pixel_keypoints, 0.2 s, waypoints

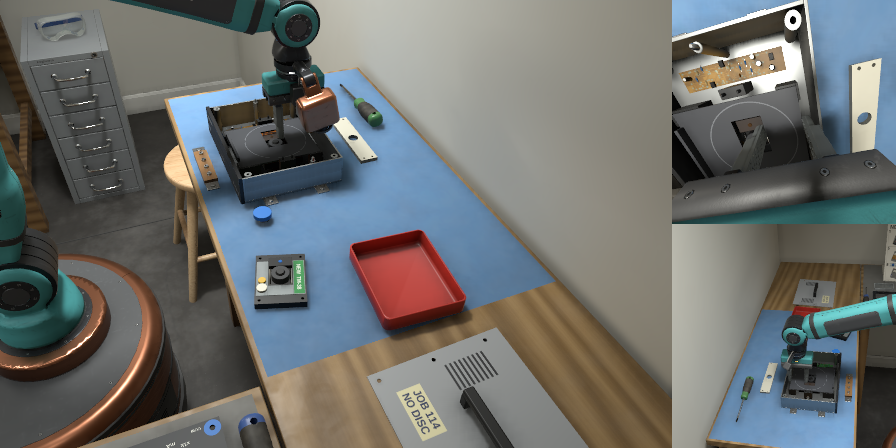R -83 -192 1095, -3 74 67, 92 -24 30, 49. Camera 633, 3 -74 -67

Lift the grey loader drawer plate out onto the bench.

R457260486444348488472341486
